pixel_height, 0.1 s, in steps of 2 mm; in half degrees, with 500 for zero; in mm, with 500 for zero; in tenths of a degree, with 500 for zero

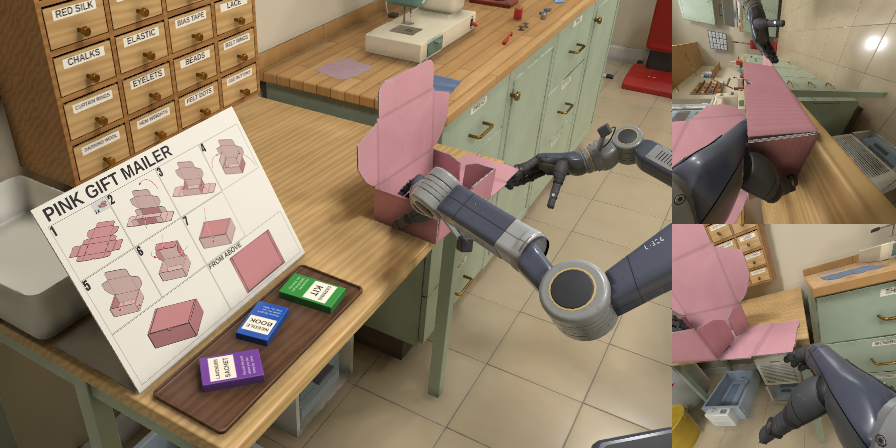R 442 787 1364, -61 61 -51, -69 -11 71, 96, tips 15 -10 124, 21 104 125, 4 105 125, -12 104 122, -28 103 103. L 136 735 1165, -54 72 43, -62 1 -79, 26, tips 15 -25 124, 20 -65 125, 4 -66 125, -12 -62 121, -28 -63 109. Base. Camera 1554, 0 54 84, 100 0 0

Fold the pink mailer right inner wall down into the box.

R528186390503499500486t500512500i500487500m500487500r500489500l500491504 L402224402502501503497t500496500i501499500m500500500r500500500l500499500 B500500500
